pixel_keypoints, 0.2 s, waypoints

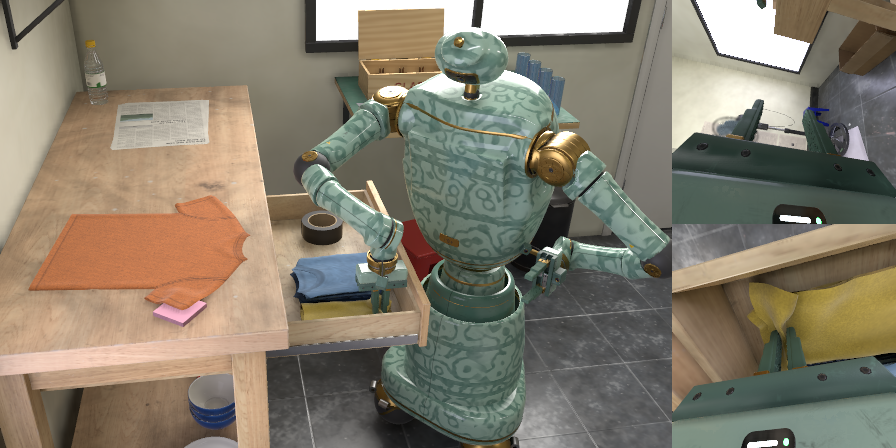R 102 201 1653, -1 87 49, -99 8 -15, 9. L 465 154 1704, -65 37 -66, 0 87 49, 55. Base. Camera 1737, 1 -87 -49

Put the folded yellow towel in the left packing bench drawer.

R544565500547628500538629500 L712563500 B500500500
